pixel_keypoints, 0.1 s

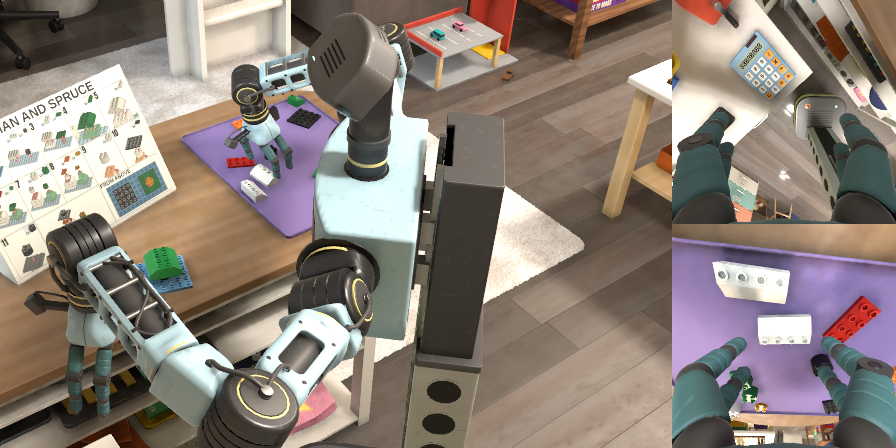R -152 -147 2044, 15 64 75, -68 -48 55, 77, tips 19 -47 131, 19 47 131, -19 47 131, -19 -47 131. L -316 199 1237, -3 78 63, 13 -62 77, 112, tips 19 66 131, 19 -66 131, -19 -66 131, -19 66 131. Base. Camera 1231, 3 -78 -63

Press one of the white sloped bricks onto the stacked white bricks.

R422358508445427509421402506t500503500i500498500m500497500r500503500 L259620500 B500500500
